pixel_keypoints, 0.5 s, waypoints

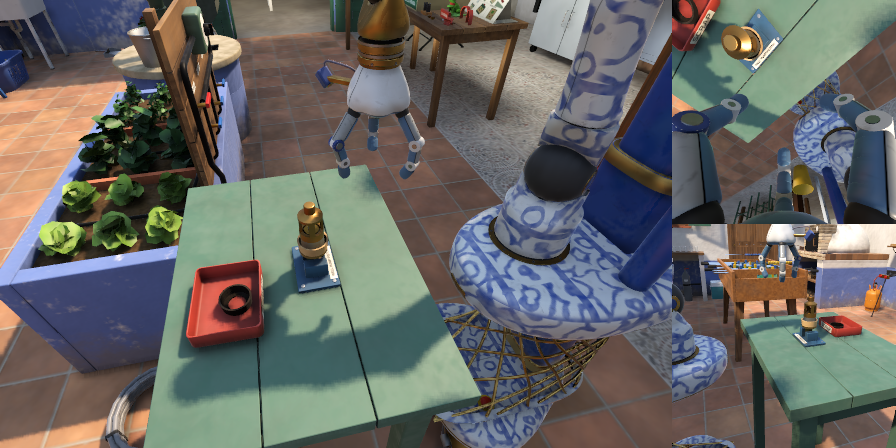R 61 -102 565, 2 74 67, 89 -33 33, 89, tips 0 -53 147, 46 26 147, -46 26 147. Base. Camera 1359, -2 -74 -67

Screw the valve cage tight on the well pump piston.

done
